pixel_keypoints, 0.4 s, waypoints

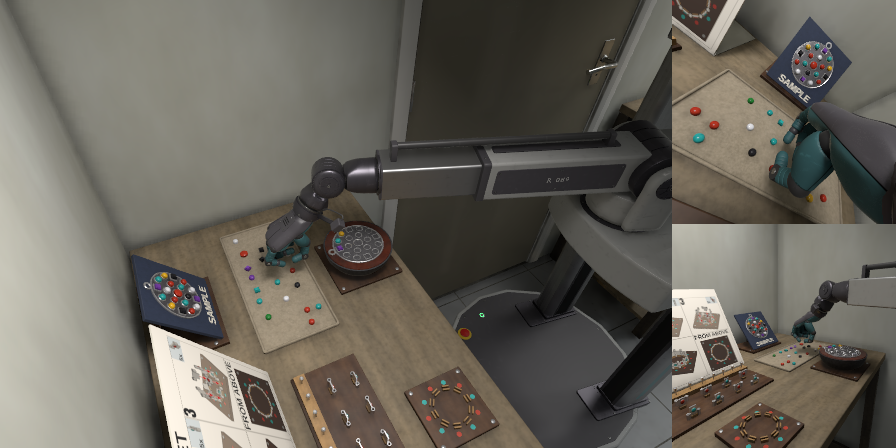R -106 90 1022, 4 71 70, -93 29 -24, 1, tips 18 33 104, 19 63 105, 6 36 86, -9 32 77, -18 33 68. Base. Camera 828, 0 -72 -69

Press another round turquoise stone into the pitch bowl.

R435525521443578517437580519t500500500i500500500m500500500r500500501l500500502 B500500500
